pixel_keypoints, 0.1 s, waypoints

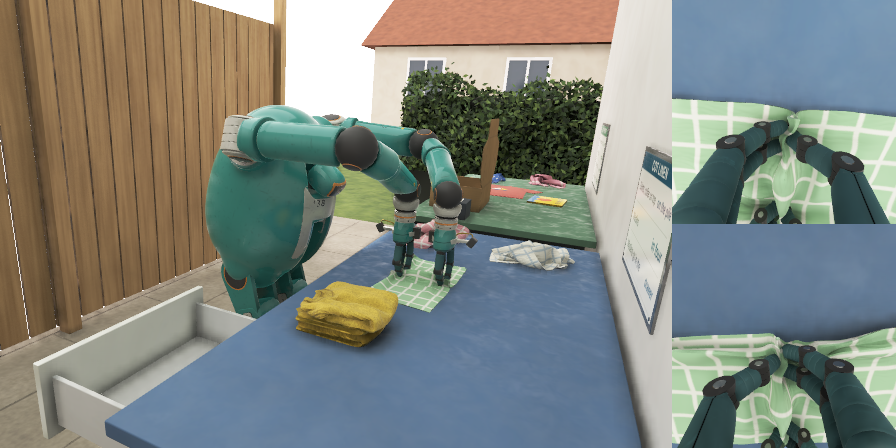R 184 132 1289, -3 96 26, 46 -22 86, 0, tips 0 -12 145, 12 5 146, -12 3 146. L 286 151 1235, -1 97 26, -47 22 -86, 0, tips 0 10 144, 12 -4 146, -12 -7 146. Base. Camera 1290, 4 -97 -26

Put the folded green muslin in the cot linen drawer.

R567506499563569499565565499t500522488i500484491m500483490 L608516500604581500605578500t500479488i500518490m500518491 B500500500
